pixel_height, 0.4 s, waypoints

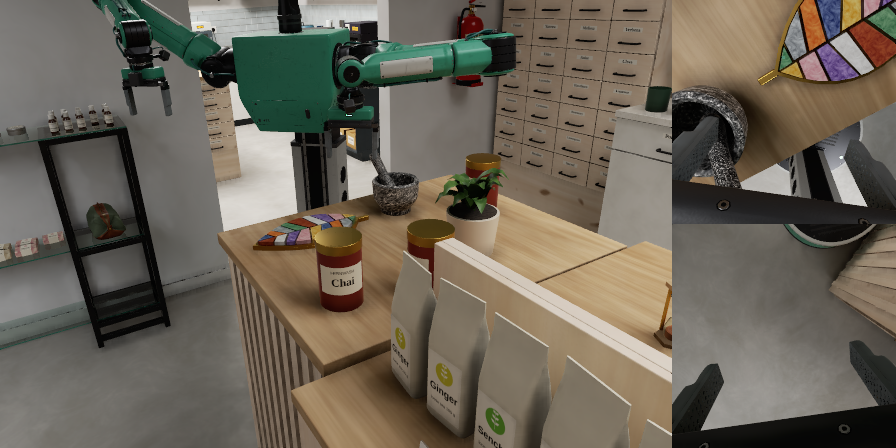R -549 292 1501, 0 100 0, 95 0 -32, 110. L 20 397 1326, -2 100 0, -97 -2 23, 110. Base. Camera 581, -2 41 91, 100 5 0

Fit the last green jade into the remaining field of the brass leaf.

done
